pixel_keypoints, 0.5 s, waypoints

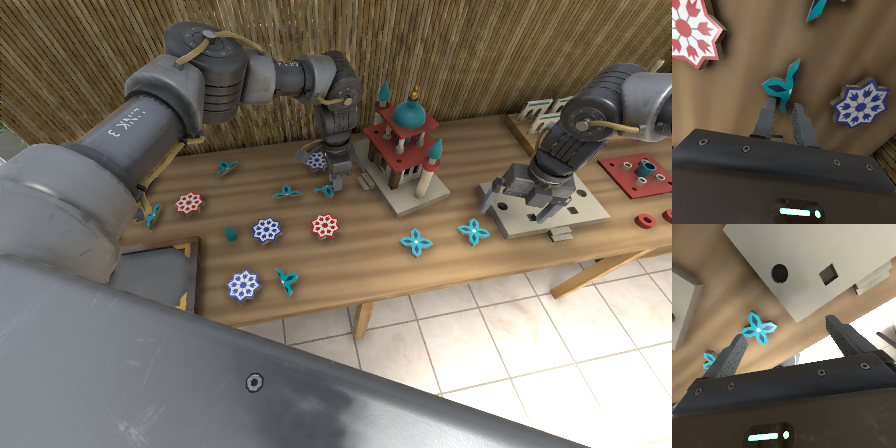R 393 -27 673, 0 54 84, 97 21 -13, 110. L -1 -112 799, 0 55 84, -29 -80 52, 24. Base. Head 17 57. Camera 640, 0 -54 -84

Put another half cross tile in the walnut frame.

R705426498644472499705489499 L498387507497434498500442514 B500500500 E500500
